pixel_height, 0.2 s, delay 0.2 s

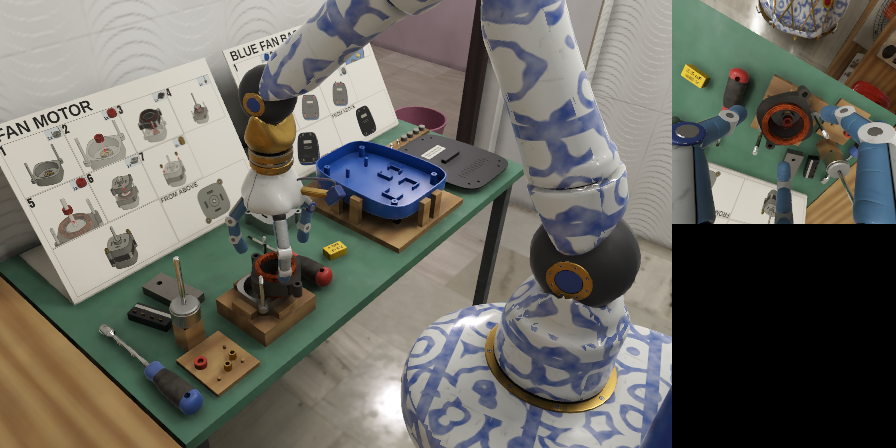R -82 560 709, 0 100 0, -69 0 -72, 92, tips 0 -54 146, 47 27 146, -47 27 147. Base. Camera 682, 1 58 81, 100 -1 0

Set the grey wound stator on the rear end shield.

R276260102500500500501t500500500i500500500m499500499
